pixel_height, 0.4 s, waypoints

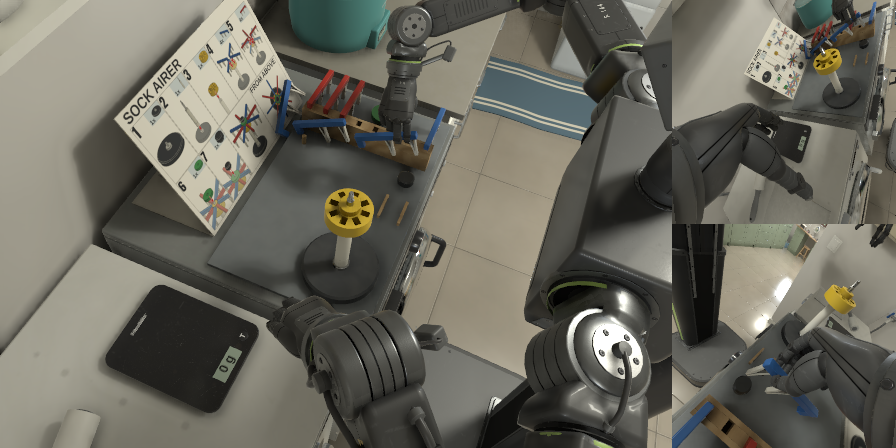R 186 781 730, 16 99 0, -26 4 -97, 7, tips 13 29 104, 19 48 105, 4 49 105, -8 34 49, -18 33 44. L 21 595 219, 4 100 -8, 50 -8 -86, 81, tips 13 10 103, 18 -89 104, 3 -90 105, -11 -90 102, -24 -88 86. Base. Camera 939, 6 83 55, 100 -7 0

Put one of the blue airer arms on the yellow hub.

R415143245515450518493t502514495i500493498m500494497r500501499l500501498 L318351344t500500500 B500500500
